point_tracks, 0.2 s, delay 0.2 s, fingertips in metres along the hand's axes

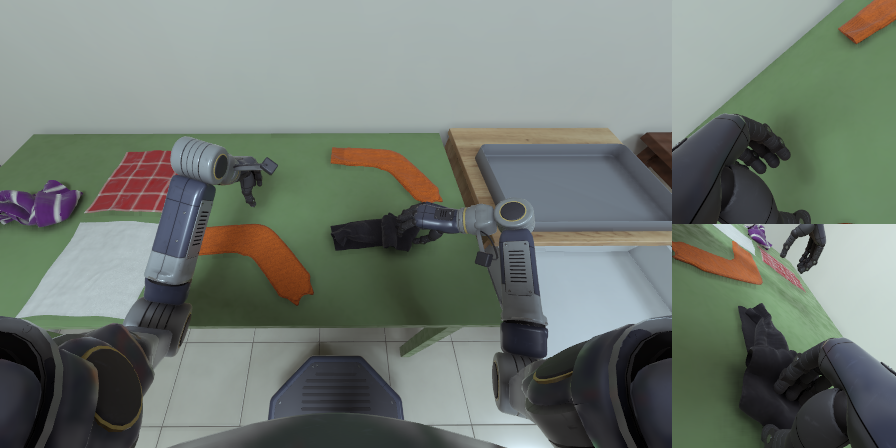R 192 32 685, -32 42 85, -87 -48 -9, 32, tips 15 22 124, 21 68 126, 4 70 125, -12 70 122, -28 70 109. L -209 -82 666, 0 56 83, 0 83 -56, 53, tips 15 -13 125, 21 -81 126, 4 -81 125, -13 -81 122, -27 -83 109. Base. Head 0 56. Camera 1411, 0 -56 -83
0: (437.4, 214.9, 0.583)
1: (416.0, 239.7, 0.687)
2: (399.2, 230.3, 0.682)
3 thumb: (0.015, 0.022, 0.124)
4 index: (0.021, 0.068, 0.126)
5 middle: (0.004, 0.070, 0.125)
6 ring: (-0.012, 0.070, 0.122)
7 little: (-0.028, 0.070, 0.109)
10: (239.5, 154.4, 0.567)
11: (251.2, 201.9, 0.646)
12: (256.1, 180.5, 0.687)
13 thumb: (0.015, -0.013, 0.125)
14 index: (0.021, -0.081, 0.126)
15 middle: (0.004, -0.081, 0.125)
16 ring: (-0.013, -0.081, 0.122)
17 little: (-0.027, -0.083, 0.109)
base: (0.000, 0.000, 0.000)
head: (-0.001, 0.978)

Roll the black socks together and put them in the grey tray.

0: (436.3, 215.3, 0.585)
1: (412.7, 238.7, 0.689)
2: (400.8, 232.0, 0.685)
3 thumb: (0.015, 0.029, 0.124)
4 index: (0.021, 0.058, 0.126)
5 middle: (0.004, 0.062, 0.125)
6 ring: (-0.012, 0.062, 0.122)
7 little: (-0.028, 0.062, 0.109)
10: (239.6, 154.4, 0.567)
11: (251.2, 201.9, 0.646)
12: (256.2, 180.4, 0.687)
14 index: (0.021, -0.080, 0.125)
